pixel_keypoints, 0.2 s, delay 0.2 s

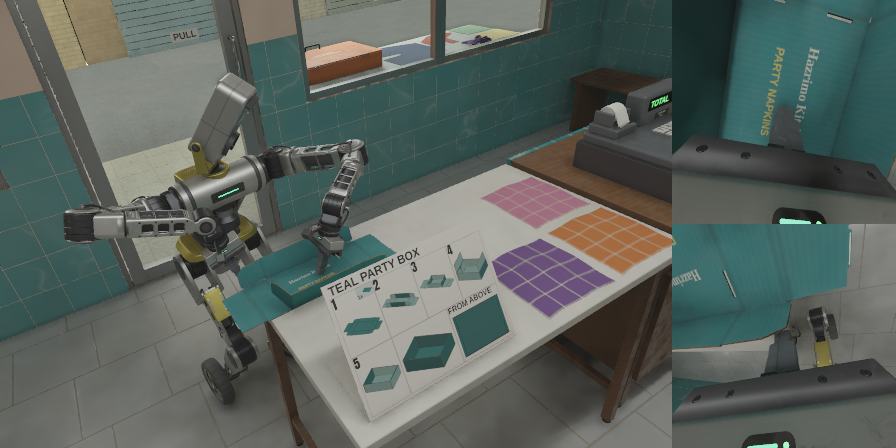R -289 143 1429, 32 72 62, -79 56 -24, 0. L -46 136 1429, -20 91 36, -52 -41 75, 0. Base. Camera 1732, -10 -84 -54

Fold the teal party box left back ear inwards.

R388527503410565504402573502 L491515502482567502485571502 B500500500
